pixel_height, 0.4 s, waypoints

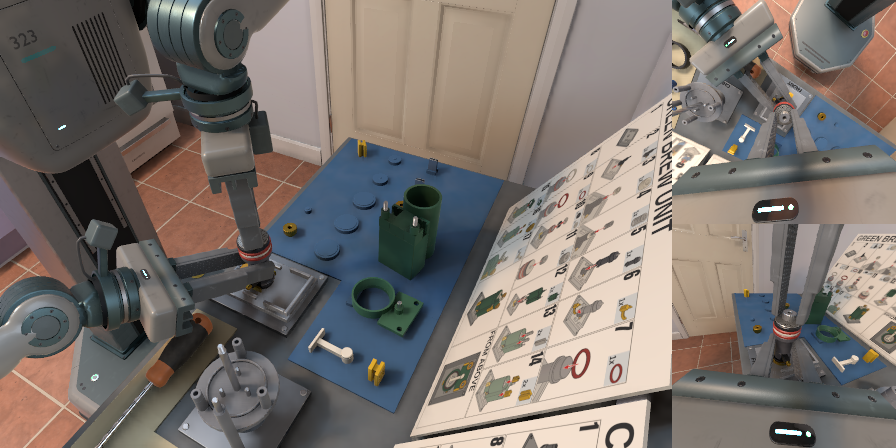R -129 483 425, 76 34 55, 59 0 -81, 29. L -128 419 425, 0 100 0, -21 0 98, 27. Camera 538, -3 70 72, 100 4 0

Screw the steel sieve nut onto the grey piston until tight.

R257261055500500500491 L250229118499451500500
